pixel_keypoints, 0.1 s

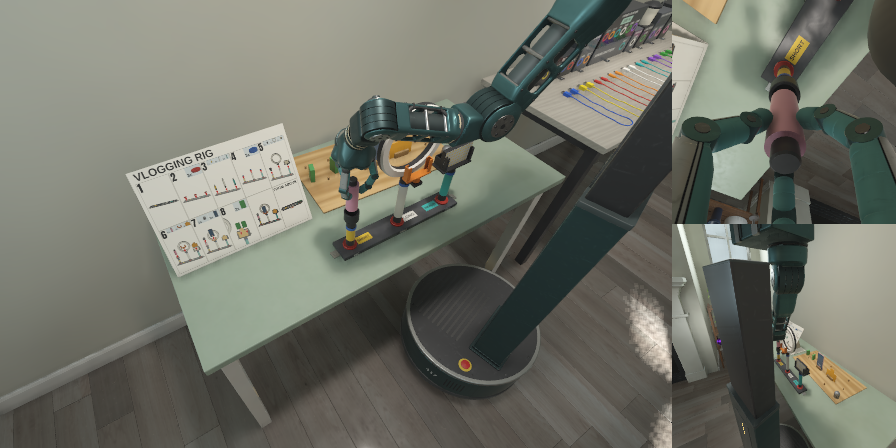R 40 -86 880, 1 65 76, 57 62 -54, 25, tips 0 -20 152, 18 10 152, -19 11 152. Base. Camera 846, 0 -65 -76

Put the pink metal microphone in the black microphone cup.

R517389504512442499519453508t500526485i468482477m532484478 B500500500
